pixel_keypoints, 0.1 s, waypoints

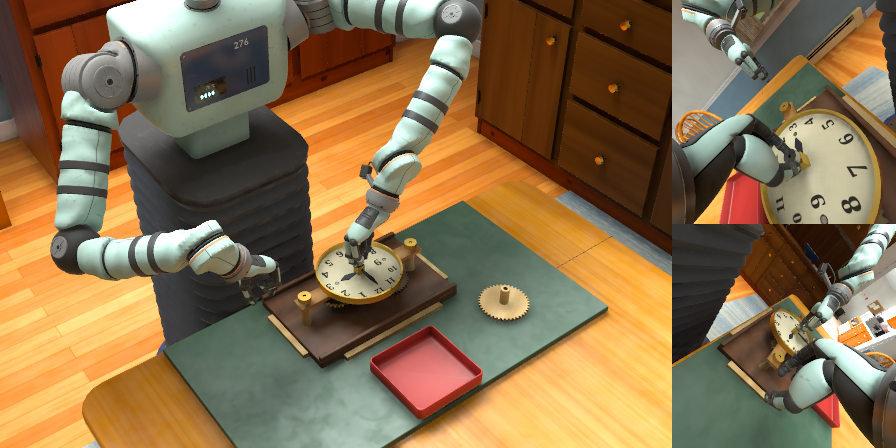R -133 129 1604, 4 77 64, 82 -39 43, 14, tips 13 21 104, 13 58 105, 5 36 62. L 47 67 1711, 4 77 64, 66 -50 56, 6, tips 13 -27 103, 13 -53 105, 5 -37 53. Base. Camera 1264, -3 -77 -63

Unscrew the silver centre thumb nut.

R421529500420610501433600499t500500500i500500500m500500500 L521477501523545501521555501t503488496i502515495m500500501 B501499500
